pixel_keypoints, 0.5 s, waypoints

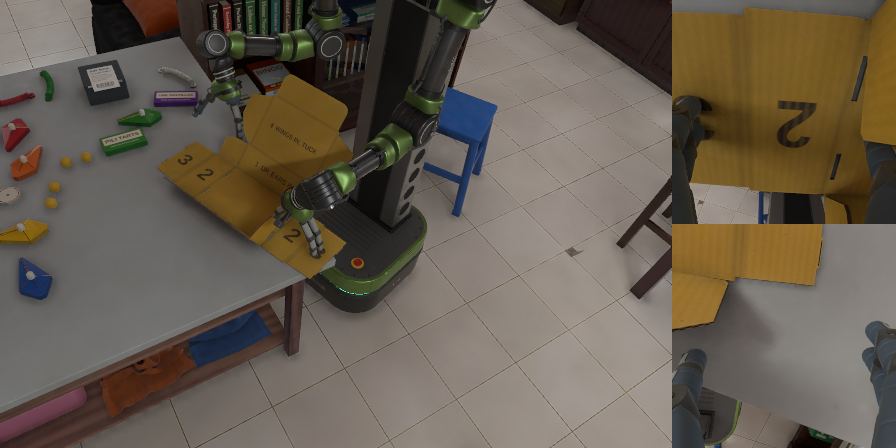R -352 -302 1607, -33 71 63, -87 -49 9, 126, tips 0 -75 146, 12 73 147, -12 73 146. L -107 27 1416, -9 63 77, -77 -53 35, 126, tips 0 76 145, 12 -74 146, -12 -75 146. Base. Camera 1886, 9 -63 -77

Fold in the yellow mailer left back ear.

R393299499404367499364332500t500500500i500500500m500500500 L458478506440502506477543506t500497501i500504502m500505502 B497489511
